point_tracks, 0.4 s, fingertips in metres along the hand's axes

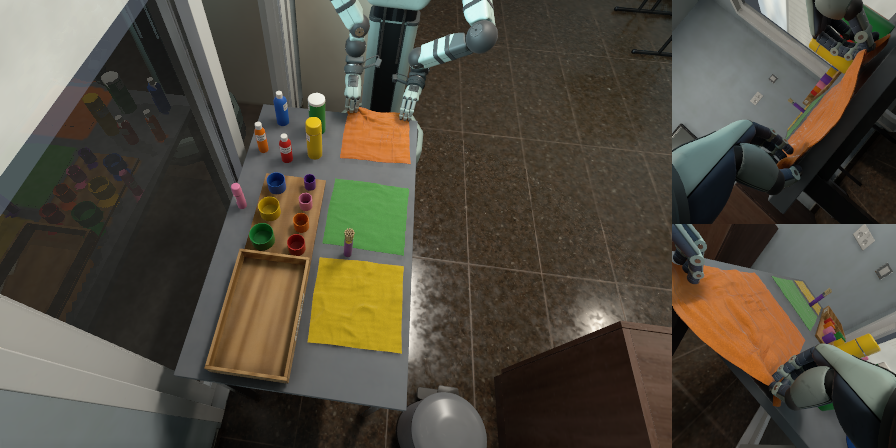R 66 -414 1341, -2 56 83, -8 83 -56, 0, tips 14 36 103, 18 49 105, 4 47 104, -11 44 102. L 241 -385 1348, -20 91 36, 22 -32 92, 16, tips 13 -27 103, 18 -55 104, 3 -57 104, -10 -54 102. Base. Camera 971, 1 -50 -87
0: (355.7, 77.9, 1.241)
1: (353.6, 105.5, 1.347)
2: (353.3, 109.2, 1.335)
3 thumb: (0.014, 0.036, 0.103)
4 index: (0.018, 0.049, 0.105)
5 middle: (0.004, 0.047, 0.104)
6 ring: (-0.011, 0.044, 0.102)
10: (411.1, 81.3, 1.305)
11: (402.3, 115.9, 1.365)
12: (401.7, 116.5, 1.332)
13 thumb: (0.013, -0.027, 0.103)
14 index: (0.018, -0.055, 0.104)
15 middle: (0.003, -0.057, 0.104)
16 ring: (-0.010, -0.054, 0.102)
base: (0.000, 0.000, 0.000)

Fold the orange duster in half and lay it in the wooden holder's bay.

0: (355.7, 77.9, 1.241)
1: (353.6, 105.5, 1.347)
2: (353.3, 109.1, 1.335)
3 thumb: (0.015, 0.050, 0.096)
4 index: (0.017, 0.038, 0.101)
5 middle: (0.003, 0.045, 0.102)
10: (411.4, 79.8, 1.304)
11: (402.6, 114.5, 1.363)
12: (402.1, 115.0, 1.332)
13 thumb: (0.013, -0.027, 0.105)
14 index: (0.018, -0.053, 0.105)
15 middle: (0.003, -0.052, 0.106)
16 ring: (-0.010, -0.048, 0.102)
